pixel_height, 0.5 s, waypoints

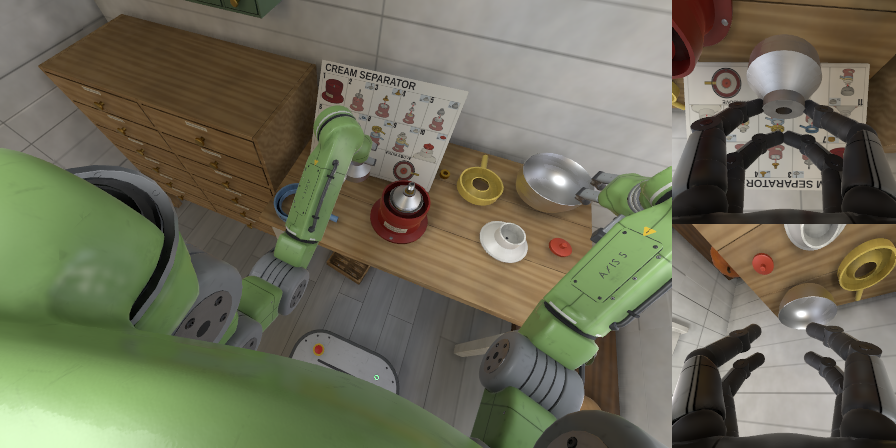R 541 450 293, 47 76 45, -69 0 72, 47, tips 18 -31 146, 18 31 146, -18 31 147, -18 -31 147. L 61 555 531, 22 79 58, -93 0 37, 36, tips 18 26 146, 18 -27 146, -18 -6 141, -18 6 141. Base. Camera 730, 0 88 48, 100 0 0

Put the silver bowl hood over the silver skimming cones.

R610202280500500501501t500500500i500500500m500499499r500500500 L392146249499526500485t500483495i500524492m500501499r500499499 B500500500
